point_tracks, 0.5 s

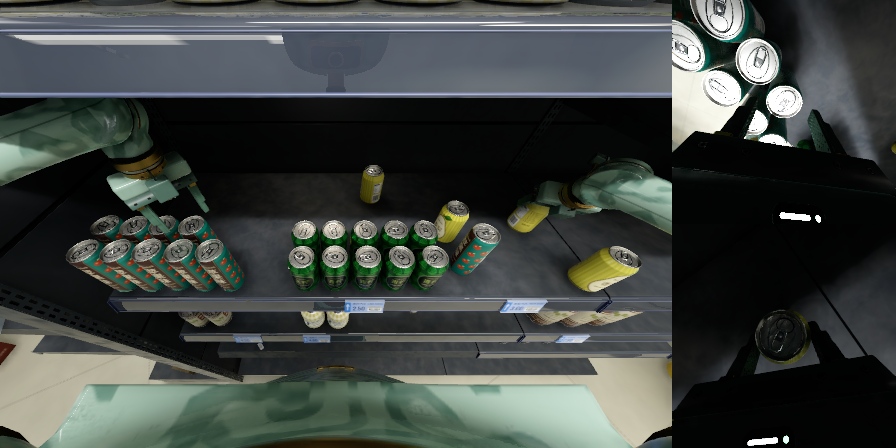R 550 -50 611, 20 11 97, 94 27 -22, 65. L -318 -17 469, 0 64 77, 71 -54 45, 71. Base. Head 0 50. Camera 524, 0 -64 -77
0: (573.4, 194.3, 0.494)
1: (519.0, 200.9, 0.621)
2: (554.4, 208.9, 0.602)
10: (145.6, 167.1, 0.376)
11: (204.2, 203.8, 0.489)
12: (159.9, 226.9, 0.448)
base: (0.000, 0.000, 0.000)
head: (0.001, 0.873)

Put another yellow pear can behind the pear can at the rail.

0: (582.9, 188.9, 0.472)
1: (532.0, 197.2, 0.598)
2: (565.7, 208.0, 0.573)
10: (145.7, 167.0, 0.377)
11: (204.3, 203.7, 0.489)
12: (160.0, 226.8, 0.448)
head: (-0.002, 0.872)
